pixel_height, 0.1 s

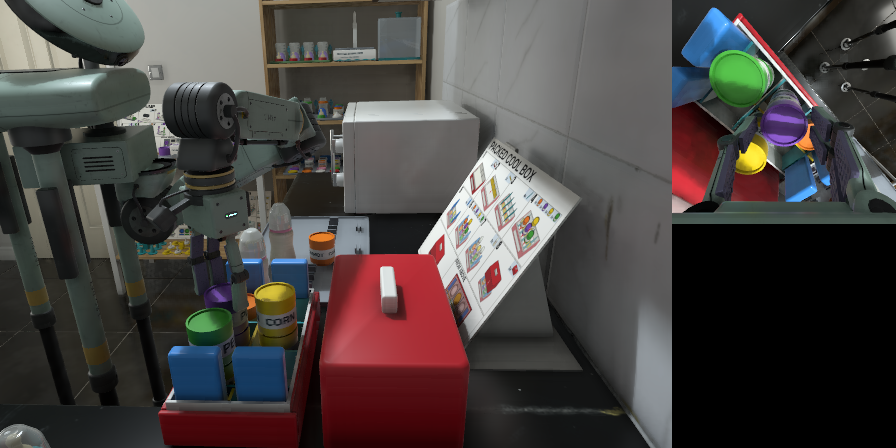R -167 313 583, 0 100 0, -70 0 72, 67. Base. Camera 451, -1 35 94, 100 3 0

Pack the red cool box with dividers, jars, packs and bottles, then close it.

R224265169500500500500 B500500500
